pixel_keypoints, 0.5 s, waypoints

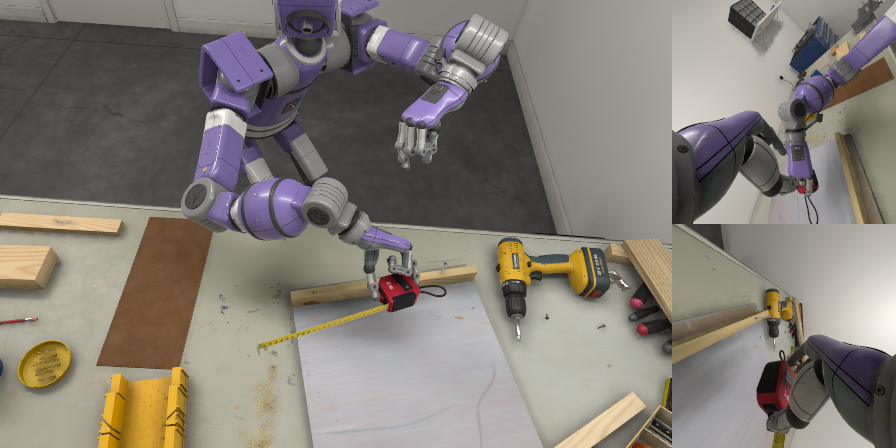R 116 121 893, 21 96 18, 93 -25 25, 48, tips 12 4 124, 17 88 125, 6 45 63, -10 43 55. L 146 -117 839, -2 86 51, 82 -28 50, 20, tips 15 -22 124, 15 -71 126, 6 -43 74, -10 -40 66. Camera 951, 4 -61 -79

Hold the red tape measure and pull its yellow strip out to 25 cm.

R598570417574659445602667415t505543492i502458491m500500500r500500500 L586304500586399499572405502t500500500i500501500m500500500r500500499
